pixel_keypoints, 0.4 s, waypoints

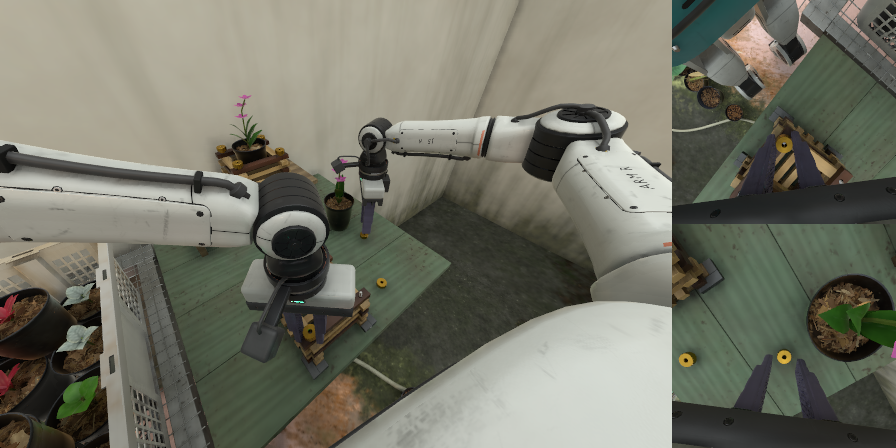R 87 0 656, 0 73 68, 1 -68 73, 36. L -44 183 375, -1 73 68, -100 -5 4, 24. Base. Camera 1304, 0 -73 -68

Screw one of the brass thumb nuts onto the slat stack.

R533448502529509501528489501 L468605509472652521477667493 B500500500
